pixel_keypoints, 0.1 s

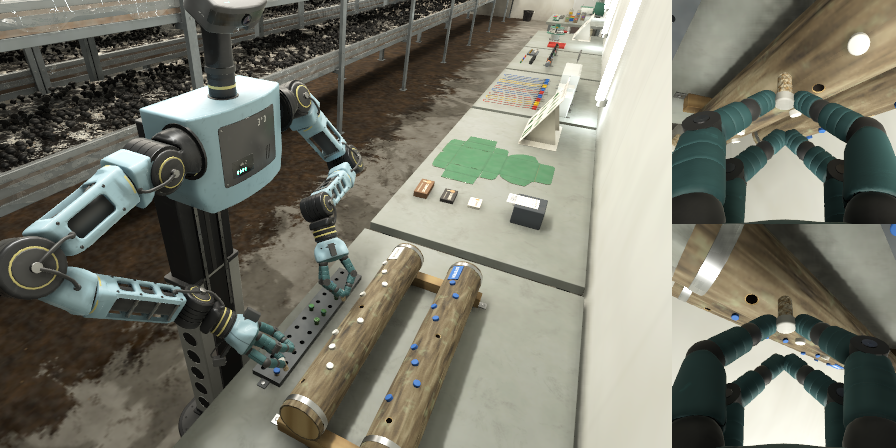R -112 280 932, 81 51 29, -21 -20 96, 10, tips 19 -12 130, 19 15 130, -19 6 130, -19 -6 130. L 16 168 1082, 29 96 -4, 94 -28 17, 10, tips 18 14 130, 19 -13 131, -19 -4 131, -19 7 131. Base. Camera 898, 3 -83 -55

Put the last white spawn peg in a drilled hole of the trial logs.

R405671494457704485456699476t500509497i500487495m500489494r500511494 L504535491524600485517605487t500493497i500512495m500514493r500487493 B500500500
